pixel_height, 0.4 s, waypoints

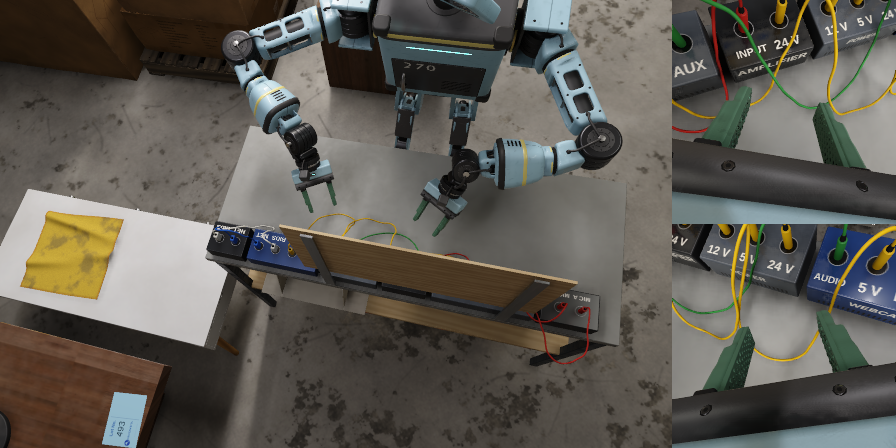R -191 1300 560, 19 75 -63, -96 0 -28, 60. L 107 1302 486, -46 76 -46, -71 0 70, 60. Base. Camera 1441, -11 93 35, 99 11 0

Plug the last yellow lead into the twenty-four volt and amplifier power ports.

R321197142502500501501 L430217139501500500501 B500499500
